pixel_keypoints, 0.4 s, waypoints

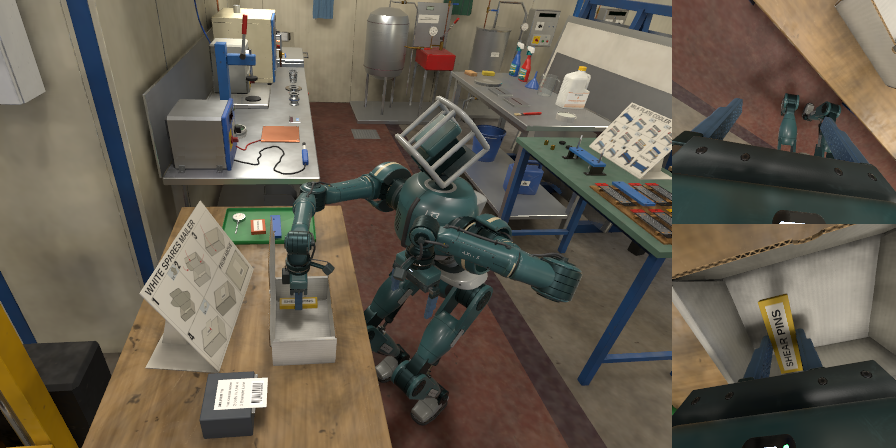R -109 223 1196, -5 83 55, 9 55 -83, 33. L 193 192 1055, -5 84 54, -58 -47 67, 110. Base. Camera 1721, 5 -84 -55

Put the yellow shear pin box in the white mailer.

R462587529462621530462645522 L581555500 B500500500
